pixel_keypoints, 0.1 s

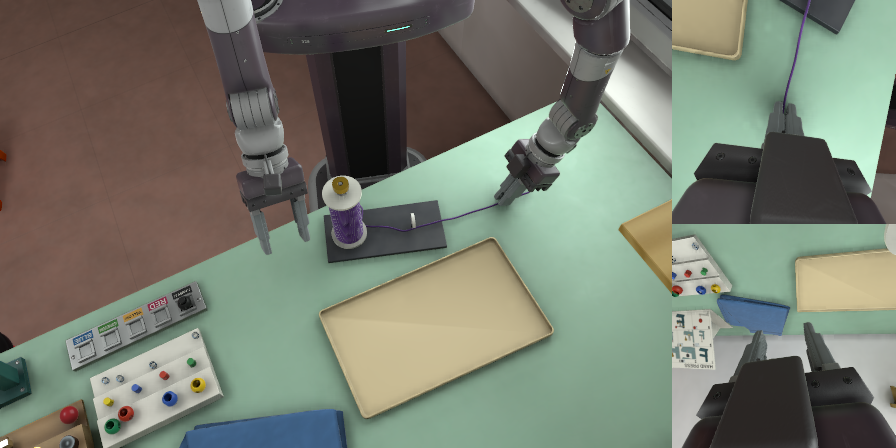R -83 23 970, 17 87 46, 91 -31 26, 55. L 344 -55 1227, -34 61 72, -37 -79 49, 6. Base. Camera 1089, -11 -49 -87

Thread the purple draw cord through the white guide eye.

R432420499426532500469510500 L700401502664455501668467503 B500500500
